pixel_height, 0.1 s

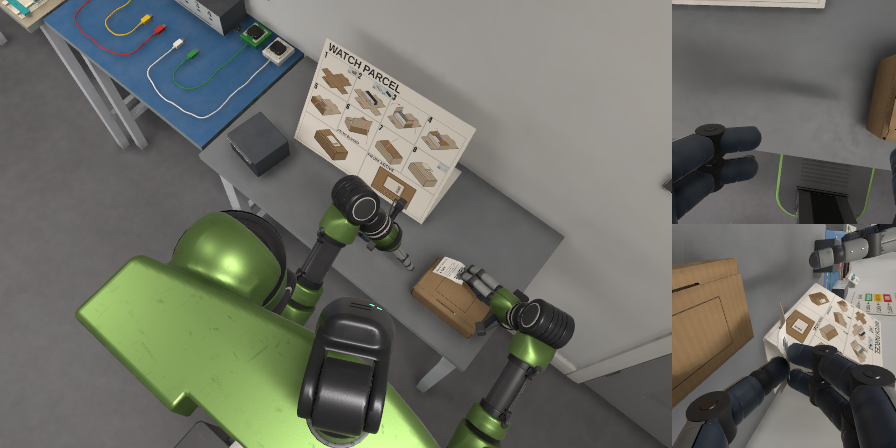R 297 1204 380, -55 43 72, -34 -90 28, 0, tips 0 -4 147, 12 11 146, -12 9 148. L 104 1202 462, 3 98 20, 77 10 -63, 95, tips 0 88 139, 12 -23 131, -12 -25 131. Base. Camera 1349, 1 92 39, 100 -1 0

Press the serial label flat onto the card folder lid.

R468280140500500500501t500504499i500498499m500497499 L380243142500500500499t500500500i500500499m500500500 B500500500
